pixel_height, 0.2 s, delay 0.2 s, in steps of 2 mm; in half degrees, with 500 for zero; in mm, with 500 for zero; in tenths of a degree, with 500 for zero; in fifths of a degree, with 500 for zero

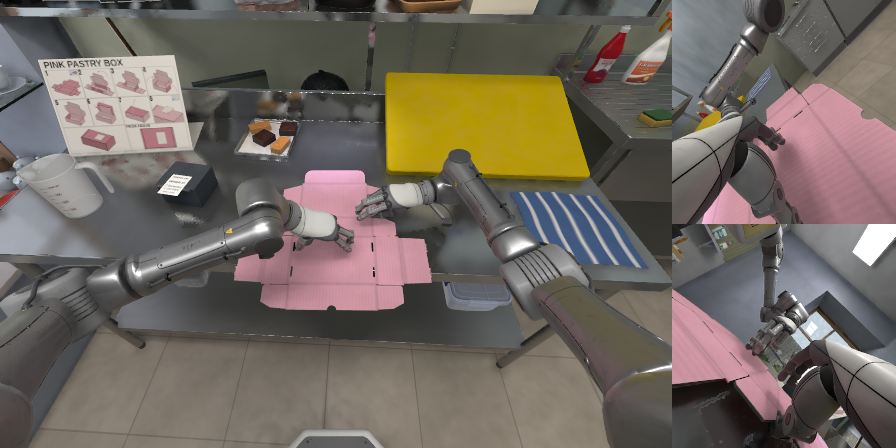R 88 589 540, -72 69 8, -67 -66 -35, 50, tips 13 18 134, 26 84 135, 6 84 135, -11 43 72. L -31 589 435, 2 97 25, -100 4 -8, 104, tips 9 10 133, 26 -112 135, 7 -113 135, -11 -43 71. Base. Head 0 49. Camera 1476, 0 75 66, 100 0 0

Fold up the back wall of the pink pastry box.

R367215444500500500499t500500500i500500500m500500500r500500500 L323252428501501504500t500500500m500500500r500499500 B500500500 E501500
